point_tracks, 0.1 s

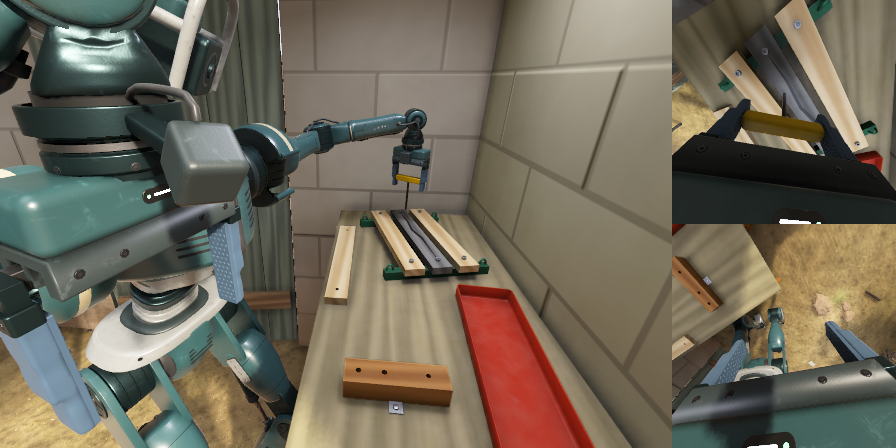R -116 76 222, 0 91 41, -42 37 -83, 110. L 241 -133 1066, 0 91 42, 76 28 -59, 89. Base. Camera 1322, 0 -91 -41
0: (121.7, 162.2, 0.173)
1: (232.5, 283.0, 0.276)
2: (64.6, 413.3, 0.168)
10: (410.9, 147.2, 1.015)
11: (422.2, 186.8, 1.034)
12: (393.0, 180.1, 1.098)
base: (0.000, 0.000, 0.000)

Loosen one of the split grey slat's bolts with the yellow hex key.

0: (121.6, 162.2, 0.173)
1: (232.4, 283.0, 0.276)
2: (64.3, 413.3, 0.168)
10: (409.8, 142.9, 1.069)
11: (419.6, 180.0, 1.094)
12: (393.2, 174.9, 1.146)
